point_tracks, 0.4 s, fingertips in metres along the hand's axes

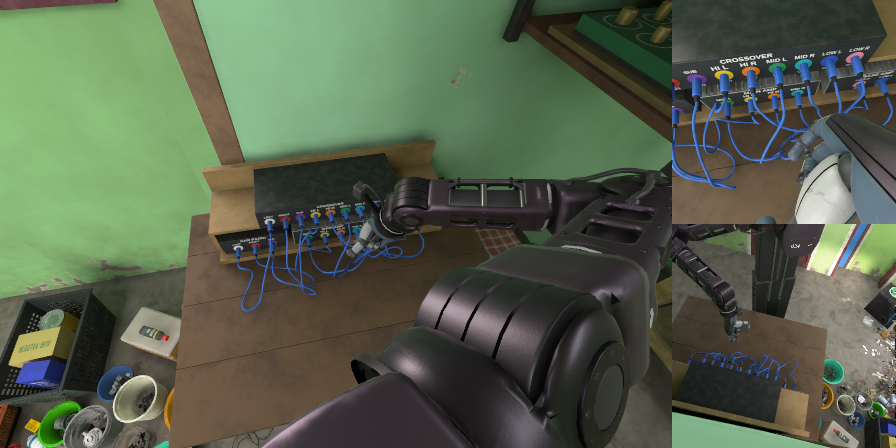R 34 52 629, -60 69 40, 30 -28 91, 35, tips 13 7 93, 13 72 94, 5 37 62, -9 34 56, -18 33 50. Base. Head -41 54. Camera 744, 0 -59 -81
0: (390.4, 207.2, 0.581)
1: (348.1, 252.8, 0.604)
2: (354.6, 243.5, 0.654)
3 thumb: (0.013, 0.007, 0.093)
4 index: (0.013, 0.072, 0.094)
5 middle: (0.005, 0.037, 0.062)
6 ring: (-0.009, 0.034, 0.056)
7 little: (-0.018, 0.033, 0.050)
base: (0.000, 0.000, 0.000)
head: (-0.711, 0.940)

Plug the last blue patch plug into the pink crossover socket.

0: (377.3, 206.8, 0.575)
1: (340.5, 258.3, 0.591)
2: (344.7, 247.6, 0.642)
3 thumb: (0.013, 0.006, 0.093)
5 middle: (0.005, 0.037, 0.063)
6 ring: (-0.008, 0.035, 0.057)
7 little: (-0.018, 0.033, 0.049)
head: (-0.710, 0.940)
